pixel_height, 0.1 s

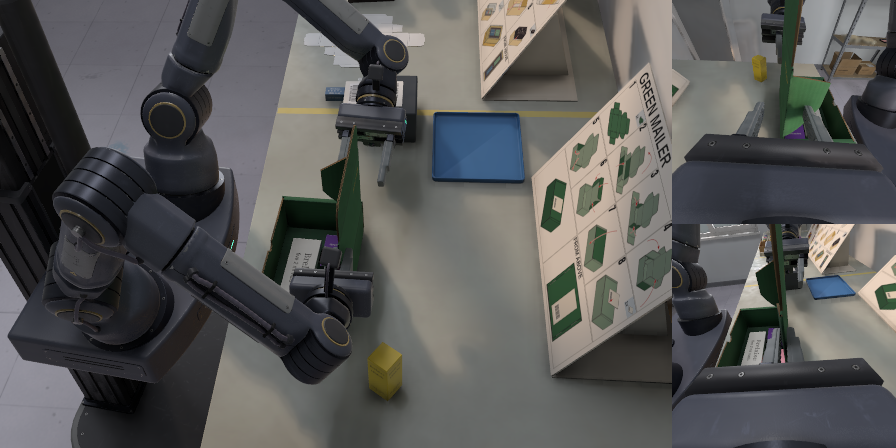R -49 894 733, 12 34 93, 99 0 -13, 8. L -16 895 903, -21 34 -92, -98 0 22, 56. Base. Camera 1039, -5 74 67, 100 6 0

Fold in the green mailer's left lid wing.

R341255145500500500498 L355182145500500500468 B500500500
